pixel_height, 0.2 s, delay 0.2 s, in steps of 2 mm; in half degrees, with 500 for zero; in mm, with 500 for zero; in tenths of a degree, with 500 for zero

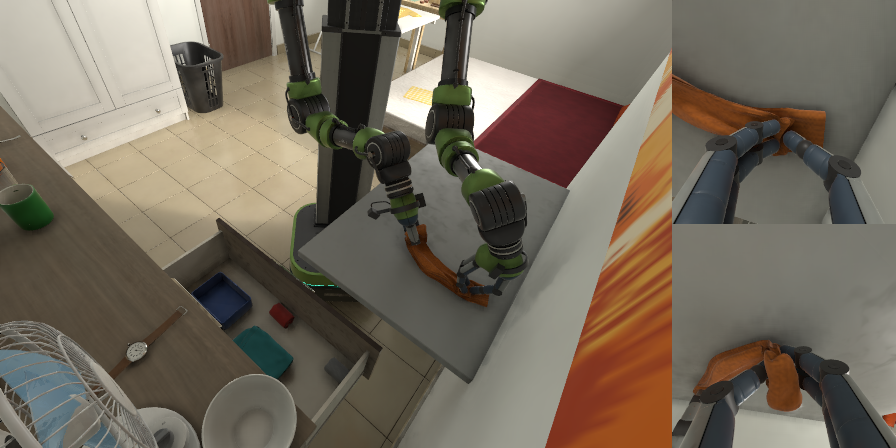R 237 606 538, 42 91 3, -5 -1 100, 0, tips 0 -13 145, 12 3 147, -12 4 146. L 348 616 401, -10 99 7, 84 12 -52, 3, tips 0 8 145, 12 -13 148, -12 -12 147. Base. Camera 1487, 5 73 68, 100 -7 0

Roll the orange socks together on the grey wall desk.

R413235440500500500501t500522488i500481490m500483491 L473286437497500500498t500500500i500504499m500502499 B500500500
